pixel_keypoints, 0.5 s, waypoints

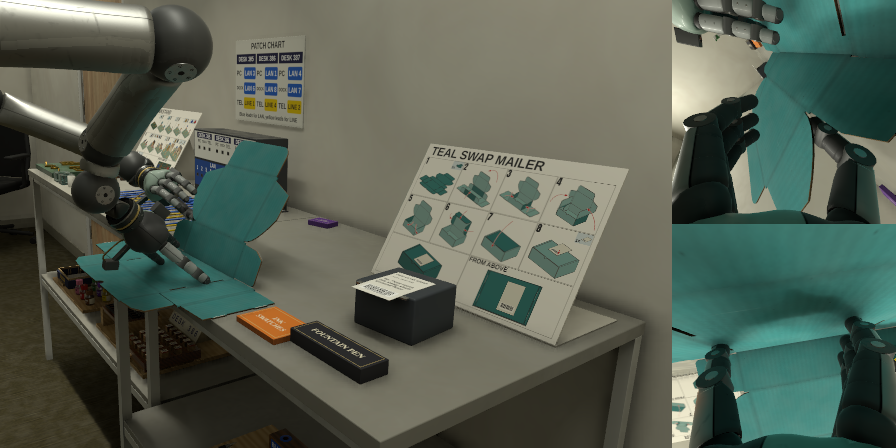R -300 78 1142, 45 57 68, -66 -30 69, 126, tips 0 -76 146, 23 75 146, 0 74 147, -23 74 147. L -322 -37 1286, 73 44 -52, 21 58 79, 57, tips 0 37 145, 23 -38 147, 0 -38 147, -23 -37 146. Base. Camera 367, 4 -97 -22

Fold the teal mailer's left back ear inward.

R306515502365587503332549500t500502501i500493503m500500500r500500500 L307454514344503517328470514t500502500i500500500m500500500r500500501 B501499500
